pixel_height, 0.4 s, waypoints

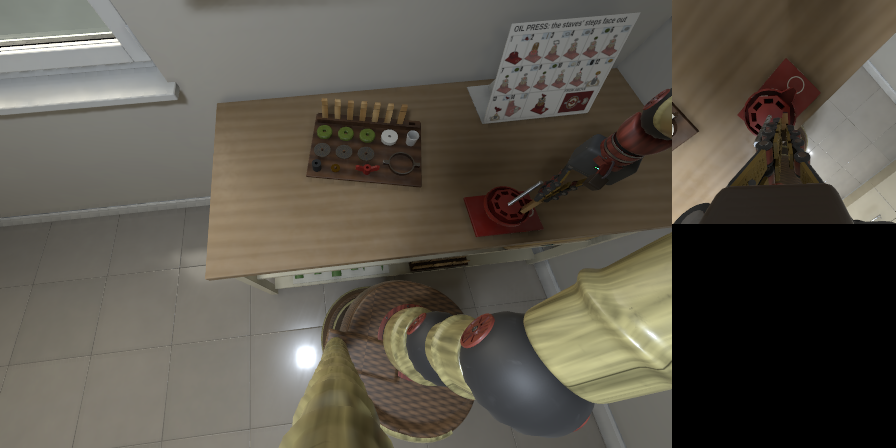R 545 592 310, 0 100 0, 79 0 -62, 6. Base. Camera 779, 0 93 36, 100 0 0

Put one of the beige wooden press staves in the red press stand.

R542196170500500500494 B500500500
